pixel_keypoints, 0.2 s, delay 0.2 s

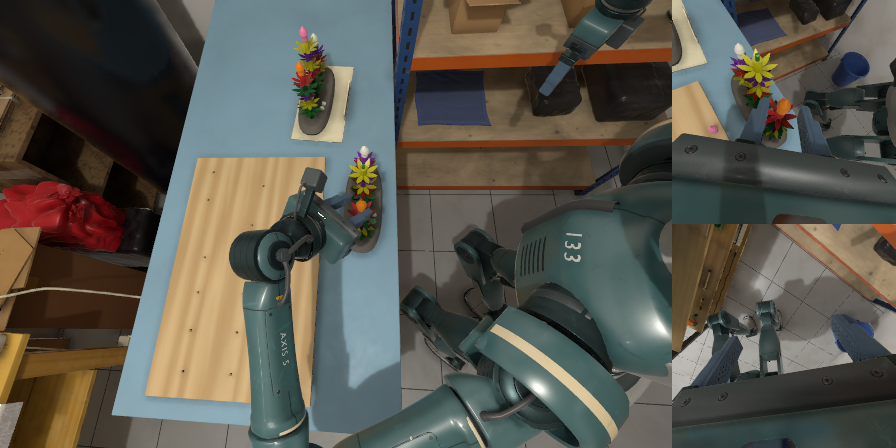R 443 -296 576, 8 33 94, 73 -66 17, 110. L 33 -28 520, 58 -32 75, 72 63 -29, 35. Base. Camera 681, -9 -33 -94

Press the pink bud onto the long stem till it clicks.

R777174500 L440524498502502498479472498 B500500500
